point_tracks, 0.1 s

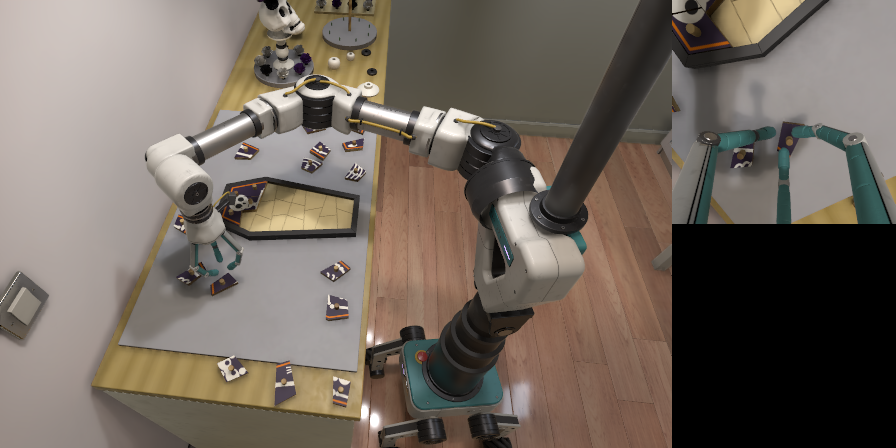R -271 98 991, 1 59 81, 40 74 -55, 25, tips 0 -19 200, 16 9 199, -17 9 200. Base. Camera 920, -1 -60 -80
0: (208.0, 235.5, 0.894)
1: (218.3, 256.9, 1.003)
2: (223.1, 272.0, 0.978)
3: (0.000, -0.019, 0.200)
4: (0.016, 0.009, 0.199)
5: (-0.017, 0.009, 0.200)
base: (0.000, 0.000, 0.000)

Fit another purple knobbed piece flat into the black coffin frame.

0: (206.2, 247.0, 0.892)
1: (218.7, 266.7, 1.002)
2: (219.7, 283.1, 0.976)
3: (0.000, -0.019, 0.199)
5: (-0.017, 0.010, 0.200)
